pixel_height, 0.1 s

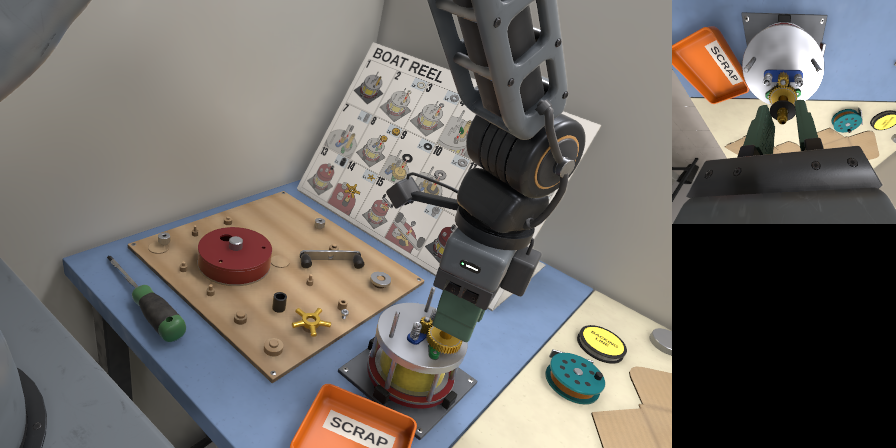R 181 338 408, -1 100 0, 52 0 85, 28. Base. Camera 455, 8 52 85, 99 -15 0

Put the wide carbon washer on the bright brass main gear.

R458316111500500500496 B500500500
